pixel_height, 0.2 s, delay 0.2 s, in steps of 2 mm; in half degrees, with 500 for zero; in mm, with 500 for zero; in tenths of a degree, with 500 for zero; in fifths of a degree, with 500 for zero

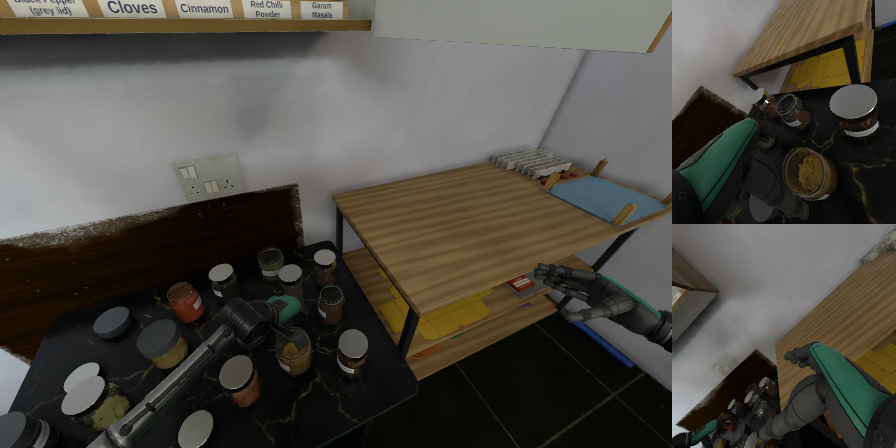R 435 414 317, -97 16 18, 18 -1 98, 96, tips 15 -13 123, 21 104 125, 4 106 125, -13 107 121, -28 104 102. L -108 601 338, 0 100 0, -39 0 -92, 96, tips 15 14 122, 21 -108 123, 4 -108 125, -12 -109 121, -28 -106 101. Base. Head 0 36. Camera 1404, 0 62 79, 100 0 0

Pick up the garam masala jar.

R555290494t500500500i500502499m500501500l500499500 L292332397500500500500t500500500i500500500m500501499r500500500l500500500 B500500500
